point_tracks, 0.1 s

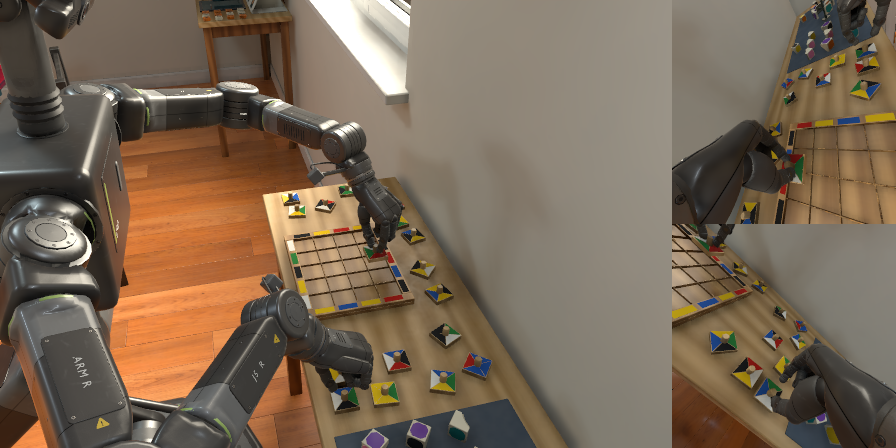R 13 255 889, 1 81 58, 94 -21 27, 12, tips 15 28 125, 16 65 126, 6 44 75, -10 40 66, -21 39 59. L 83 43 1138, 1 81 58, -73 -39 56, 1, tips 15 -35 125, 16 -58 126, 6 -44 66, -10 -41 59, -21 -41 53. Base. Camera 781, -1 -81 -58
0: (343.0, 328.6, 0.819)
1: (334.1, 383.1, 0.885)
2: (352.4, 377.4, 0.894)
3: (0.015, 0.028, 0.125)
4: (0.016, 0.065, 0.126)
5: (0.006, 0.044, 0.075)
6: (-0.010, 0.040, 0.066)
7: (-0.021, 0.039, 0.059)
10: (377.0, 195.1, 1.067)
11: (371.3, 241.6, 1.143)
12: (379.0, 245.7, 1.132)
13: (0.015, -0.035, 0.125)
14: (0.016, -0.058, 0.126)
15: (0.006, -0.044, 0.066)
16: (-0.010, -0.041, 0.059)
17: (-0.021, -0.041, 0.053)
base: (0.000, 0.000, 0.000)

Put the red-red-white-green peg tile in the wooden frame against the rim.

0: (343.2, 328.8, 0.820)
1: (334.3, 383.2, 0.885)
2: (352.4, 377.6, 0.894)
4: (0.015, 0.066, 0.126)
5: (0.006, 0.043, 0.074)
6: (-0.010, 0.040, 0.065)
7: (-0.021, 0.039, 0.060)
10: (377.0, 194.1, 1.094)
11: (371.4, 239.6, 1.170)
12: (378.6, 243.5, 1.159)
13: (0.016, -0.044, 0.122)
14: (0.017, -0.049, 0.124)
15: (0.006, -0.045, 0.065)
16: (-0.010, -0.041, 0.058)
17: (-0.020, -0.041, 0.053)
